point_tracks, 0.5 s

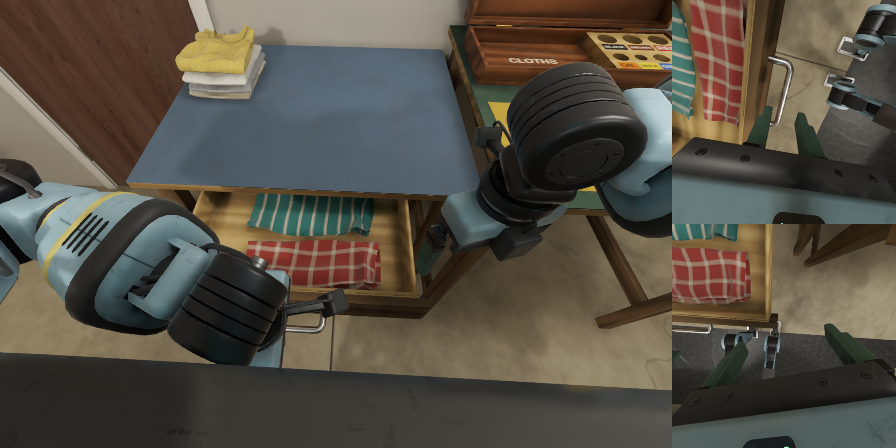R 174 43 389, 0 55 84, 97 -21 13, 108. L -84 152 423, 0 40 92, -4 92 -40, 33. Base. Head 3 57. Camera 1230, 0 -54 -84
0: (506.8, 200.7, 0.288)
1: (419.3, 265.6, 0.380)
2: (504.4, 244.5, 0.397)
10: (257.9, 317.9, 0.313)
11: (275.8, 345.0, 0.413)
12: (280.2, 307.4, 0.434)
base: (0.000, 0.000, 0.000)
head: (0.051, 0.999)

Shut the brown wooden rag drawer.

0: (506.7, 200.7, 0.288)
1: (419.2, 265.6, 0.380)
2: (504.3, 244.5, 0.397)
10: (268.8, 336.0, 0.369)
11: (284.0, 344.6, 0.478)
12: (286.6, 311.7, 0.492)
